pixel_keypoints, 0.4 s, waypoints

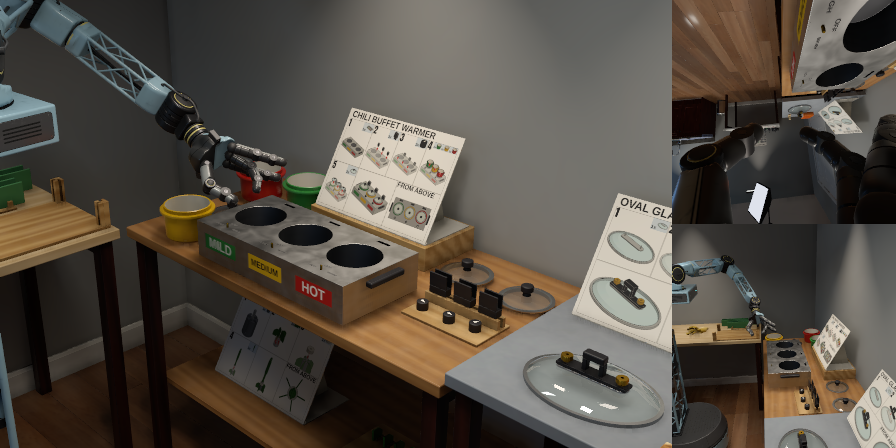R -222 -79 2191, 64 71 -29, 71 -40 58, 48, tips 0 -40 176, 30 122 160, 0 31 178, -30 122 160. Base. Camera 1066, 0 -92 -39

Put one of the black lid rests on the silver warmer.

R380392511401458528419434509t500505499i500503498m500498500r500504497
